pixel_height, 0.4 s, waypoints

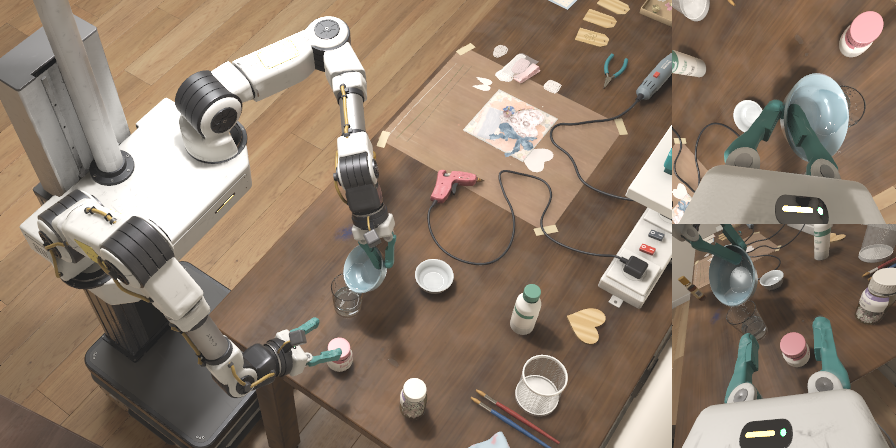R -53 1447 750, 78 34 52, 55 0 -83, 61. L 63 1418 903, 25 85 -46, -93 34 11, 3. Camera 1573, -2 82 57, 100 2 0

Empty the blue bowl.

R322339125 L380260160505500488497
